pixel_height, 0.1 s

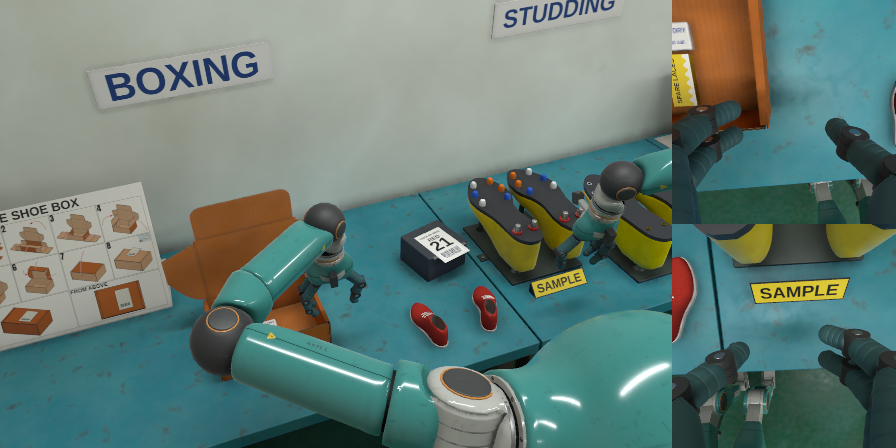R 460 810 934, -8 97 23, 95 0 31, 55, tips 0 -37 145, 12 35 147, -12 36 147. L -53 824 851, 1 98 18, 98 -5 22, 67, tips 0 43 146, 12 -42 147, -12 -41 146. Base. Camera 949, -3 59 80, 100 6 0

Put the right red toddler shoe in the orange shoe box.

R576258139500500500499t500500500i500500500 L365296126504507497501t500500500i500500500m500500500 B500500500
